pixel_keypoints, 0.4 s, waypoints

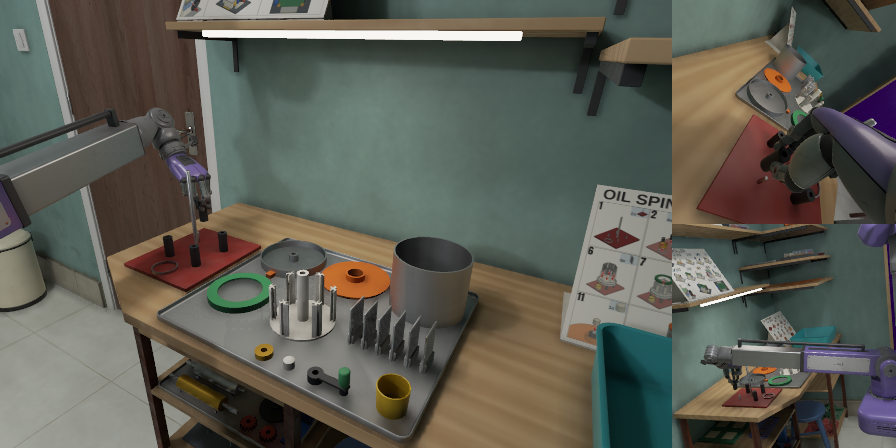R -345 -50 1038, 5 94 34, 80 17 -58, 13, tips 15 32 122, 23 60 122, 6 60 123, -8 29 64, -17 31 56. Base. Camera 484, 3 -92 -39

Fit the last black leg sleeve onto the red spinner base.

R351414495357481492362483500t501512496i499494499m500493497r500500499l501499501 B500500500
